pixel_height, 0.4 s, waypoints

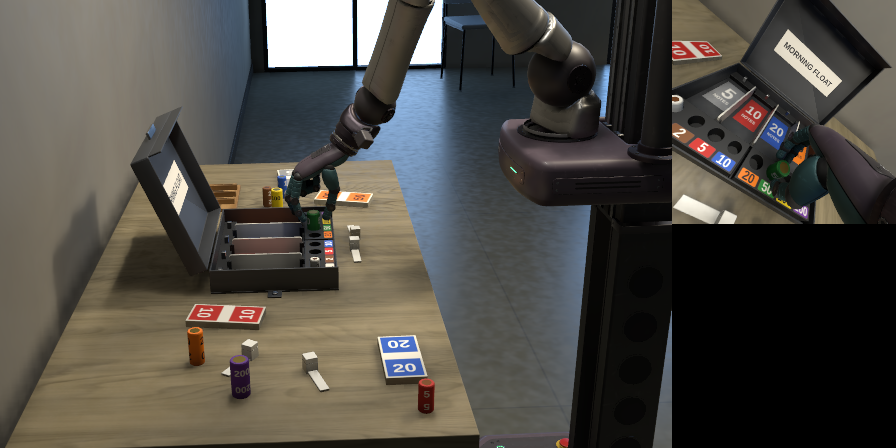R -51 607 1576, -2 100 0, -100 -2 -5, 29, tips 14 24 124, 24 68 126, 6 69 126, -10 42 58, -22 41 53. Base. Camera 671, -1 37 93, 100 1 0

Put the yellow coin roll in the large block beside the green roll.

R311201085500500500508t501496500i500504500m500505500r500498506l501498506 B500500500
